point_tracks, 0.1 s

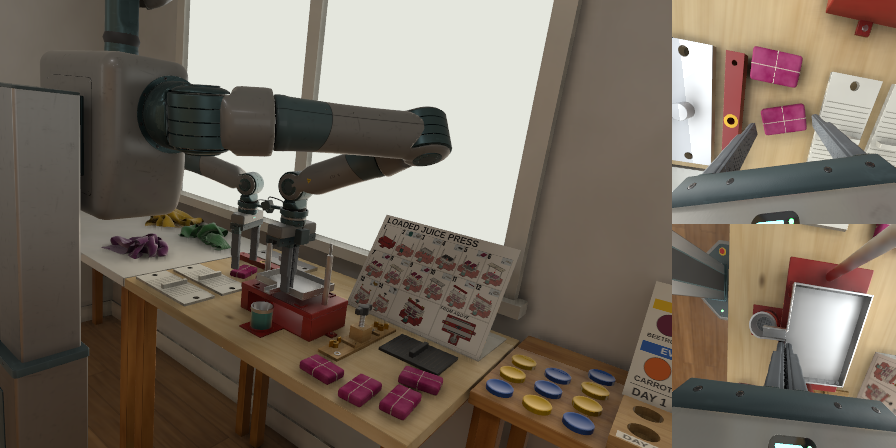R -125 158 1178, -12 97 22, 63 -10 77, 3. L -302 122 1535, -11 97 22, -35 17 -92, 102. Base. Camera 542, 11 -97 -22
0: (290.3, 239.8, 1.152)
1: (282.5, 286.2, 1.169)
2: (288.8, 284.4, 1.187)
10: (246.0, 224.7, 1.508)
11: (233.4, 264.6, 1.478)
12: (252.9, 255.4, 1.591)
base: (0.000, 0.000, 0.000)

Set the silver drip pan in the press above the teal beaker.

0: (289.4, 243.4, 1.154)
1: (282.1, 289.3, 1.174)
2: (287.7, 287.6, 1.190)
